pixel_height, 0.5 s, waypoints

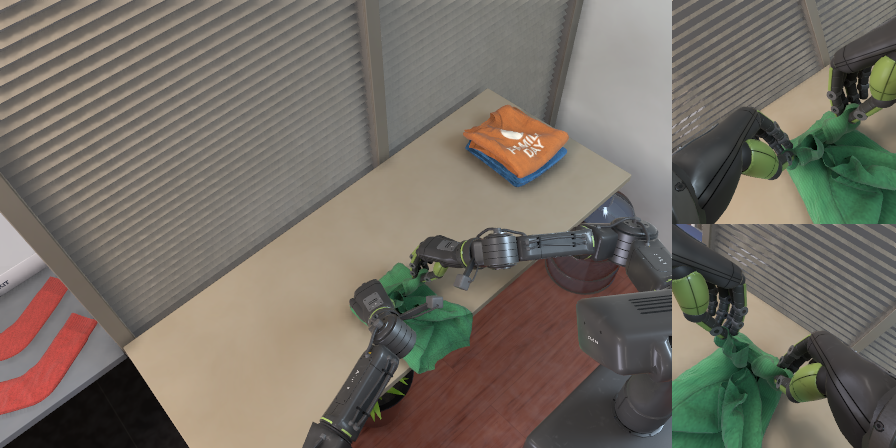R 55 1187 740, -32 95 -2, -75 -24 62, 0, tips 16 43 123, 22 58 126, 4 56 125, -13 51 122, -27 54 110. L -38 1182 672, 6 94 32, 47 26 -84, 0, tips 16 -42 123, 21 -57 125, 3 -56 125, -12 -51 122, -28 -53 110. Base. Camera 1290, -9 79 60, 99 12 0

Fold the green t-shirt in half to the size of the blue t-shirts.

R421275103499500499500t500509497i499491497m500498499r500500500l500500500 L380303109499500500500t500491497i500509497m500503499r500500500l500499500 B446501499
